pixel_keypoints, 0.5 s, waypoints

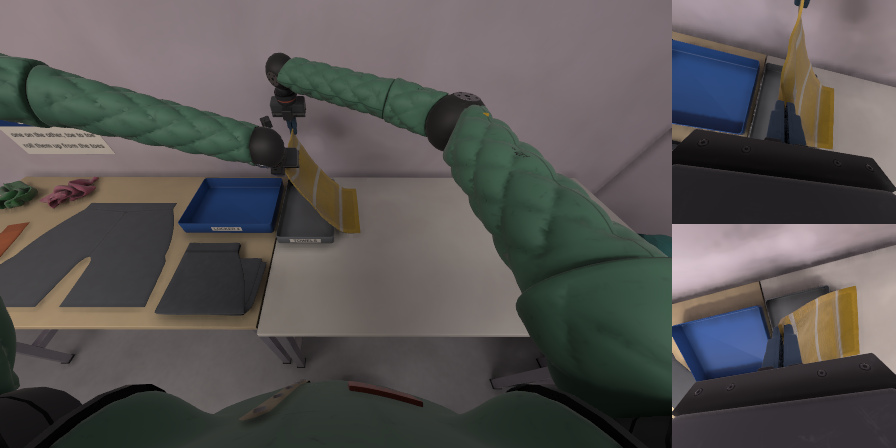R -159 -350 836, 0 44 90, 100 0 0, 3. L -159 -189 709, 0 -9 100, 100 1 0, 2. Base. Head 0 49. Camera 727, 0 -65 -76

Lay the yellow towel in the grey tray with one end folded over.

R455383658458414639461414639 L446460687456466659452465659 E500499
